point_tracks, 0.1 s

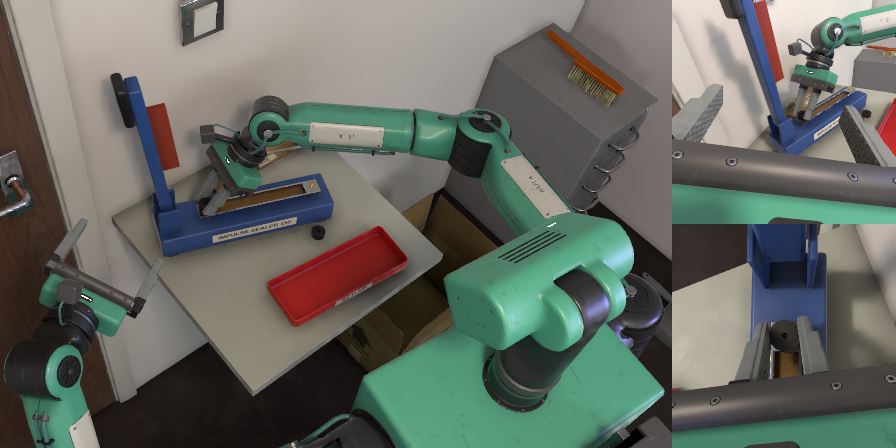R -242 -40 1391, -60 67 43, -50 -74 46, 26. L -315 35 1077, 26 -71 65, 86 47 17, 110. Base. Camera 1216, 12 -58 -80
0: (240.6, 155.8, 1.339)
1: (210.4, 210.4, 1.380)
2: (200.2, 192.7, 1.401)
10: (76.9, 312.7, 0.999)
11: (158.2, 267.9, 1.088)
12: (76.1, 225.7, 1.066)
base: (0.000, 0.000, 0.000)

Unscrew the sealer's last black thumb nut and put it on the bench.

0: (231.6, 146.8, 1.351)
1: (212.2, 207.0, 1.387)
2: (198.0, 196.3, 1.397)
10: (77.0, 312.6, 0.999)
11: (158.3, 267.8, 1.088)
12: (76.2, 225.6, 1.066)
base: (0.000, 0.000, -0.001)
